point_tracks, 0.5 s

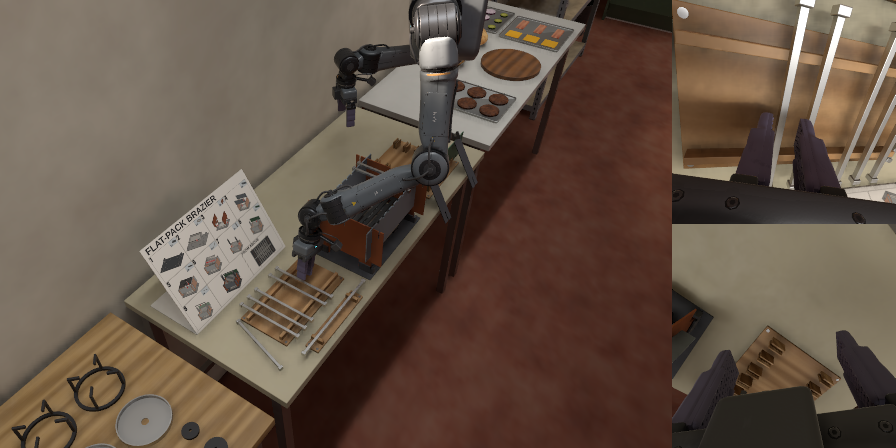R 35 -384 2065, 0 72 69, -28 -66 69, 94. L -95 147 1766, -14 85 51, -53 37 -76, 22. Base. Camera 1389, 0 -72 -69
0: (345.3, 84.2, 1.982)
1: (349.8, 123.1, 2.026)
2: (340.4, 105.8, 2.105)
10: (308.3, 238.6, 1.705)
11: (299.6, 274.8, 1.750)
12: (307.6, 268.8, 1.782)
base: (0.000, 0.000, 0.000)

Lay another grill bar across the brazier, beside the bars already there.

10: (308.3, 238.1, 1.706)
11: (299.6, 274.3, 1.752)
12: (307.6, 268.3, 1.784)
